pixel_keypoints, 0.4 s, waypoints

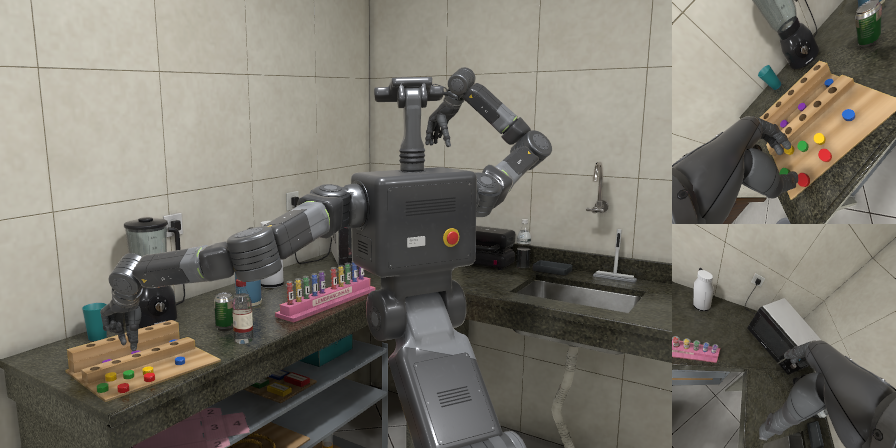R 339 -271 2063, 2 98 19, -40 -17 90, 96, tips 15 -12 123, 21 106 124, 4 106 125, -13 107 122, -28 104 102. L -492 281 1486, 2 98 21, 57 16 -80, 34, tips 15 -22 125, 24 -71 126, 6 -71 126, -10 -40 66, -22 -39 60. Base. Camera 681, -1 -98 -19

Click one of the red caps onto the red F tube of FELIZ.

R601322500610379500591376500 L283648492290725494285714490t500500500i500500500m500500500r500500500l500500500 B500500500
